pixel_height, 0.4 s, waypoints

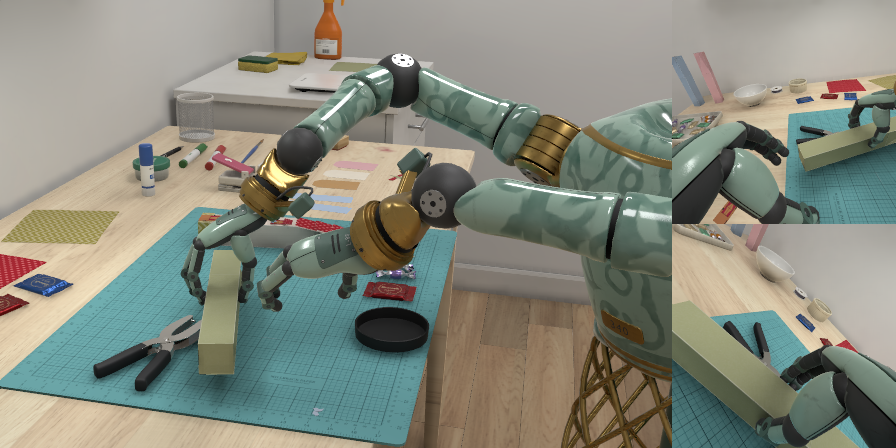R -133 455 944, 1 99 -14, -100 0 -8, 34, tips 13 15 104, 18 61 105, 3 62 105. L -20 370 774, -11 82 56, 98 0 19, 58, tips 13 -4 105, 18 -75 106, 3 -74 105. Camera 517, 1 36 93, 100 -2 0

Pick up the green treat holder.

R262275107501492500485t501507499i500496499m500497499 L309291148500500500499t500500499i500500500
